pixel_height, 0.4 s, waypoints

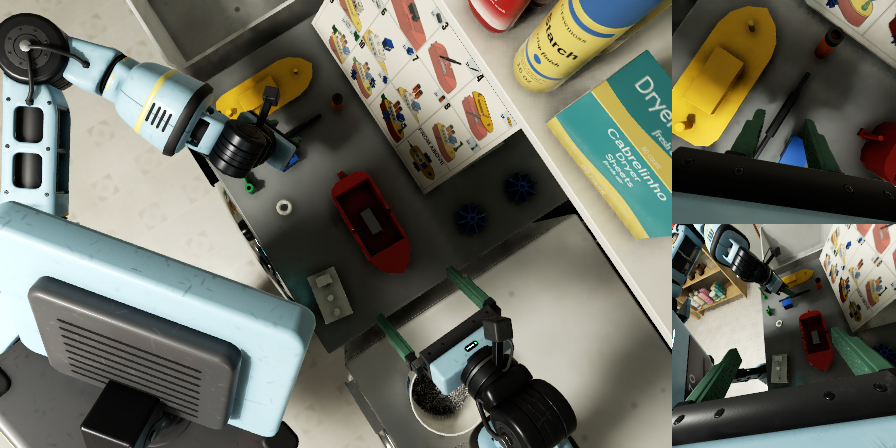R 115 752 -45, -51 60 62, 83 17 53, 110. L -102 1017 256, 26 90 34, 80 0 -60, 45. Base. Camera 1069, 0 100 8, 100 0 0

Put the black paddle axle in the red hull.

L288133015500500500500 B500500500
